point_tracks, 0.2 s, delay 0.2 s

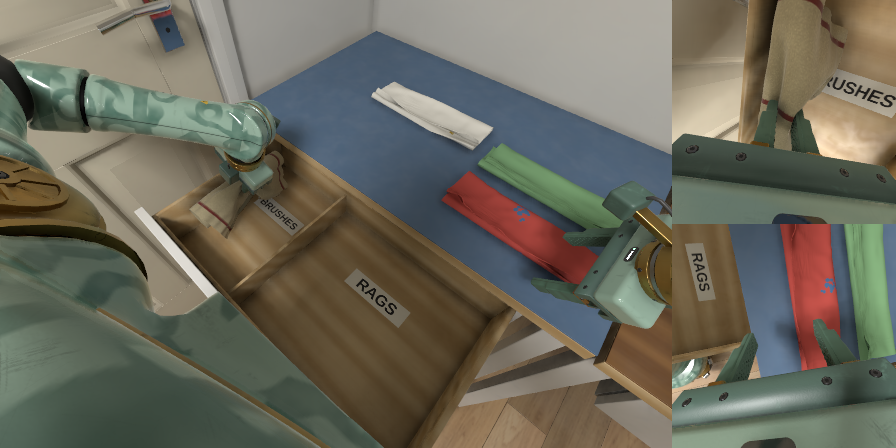R 304 52 415, -11 5 99, 64 -76 11, 70. L -203 -90 666, -31 27 91, 67 74 0, 17. Base. Head 40 56. Camera 1235, 0 -56 -83
0: (663.1, 269.8, 0.296)
1: (540.5, 287.3, 0.410)
2: (577.4, 235.6, 0.420)
10: (243.3, 155.6, 0.557)
11: (247.3, 188.0, 0.666)
12: (235.8, 175.2, 0.666)
base: (0.000, 0.000, 0.000)
head: (0.696, 0.978)

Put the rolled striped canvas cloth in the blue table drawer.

0: (663.1, 270.1, 0.296)
1: (540.6, 287.3, 0.411)
2: (577.5, 235.6, 0.420)
10: (250.2, 166.5, 0.566)
11: (253.2, 196.5, 0.675)
12: (243.5, 186.0, 0.676)
